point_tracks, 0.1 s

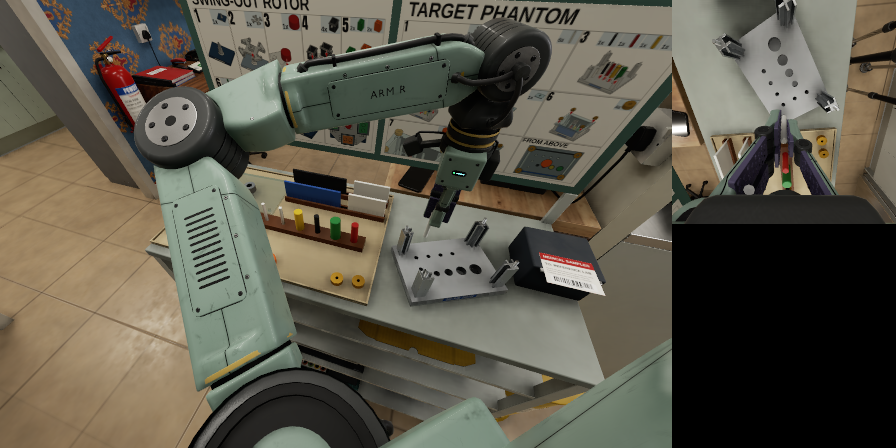R 184 -15 467, 0 68 73, -37 68 -63, 6. Base. Head -23 47. Camera 1348, 0 -68 -73
0: (460.0, 156.9, 0.380)
1: (437.5, 209.8, 0.476)
2: (435.6, 219.4, 0.459)
base: (0.000, 0.000, 0.000)
head: (-0.401, 0.821)

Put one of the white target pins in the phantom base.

0: (452.3, 174.0, 0.404)
1: (432.1, 222.0, 0.498)
2: (430.6, 229.4, 0.485)
